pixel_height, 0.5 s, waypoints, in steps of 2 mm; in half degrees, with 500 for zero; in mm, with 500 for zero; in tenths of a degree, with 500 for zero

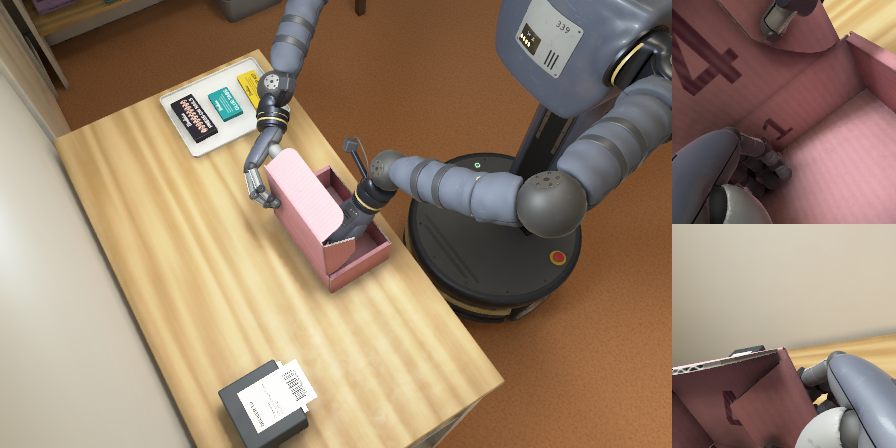R -107 978 585, 51 42 -75, -79 -11 -60, 22, tips 15 30 123, 21 67 125, 4 67 125, -13 64 122, -28 66 109. L -8 1094 546, -1 100 0, 84 1 55, 50, tips 15 -14 124, 21 -80 125, 4 -80 125, -12 -80 122, -28 -81 110. Base. Camera 1891, -1 88 47, 100 1 0

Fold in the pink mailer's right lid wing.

R282188455500497500523t500484501i500508500m500507500r500512500l500513500 L337245389498499501485t510496500i500500500m500500500r500500500l500500500 B500500500
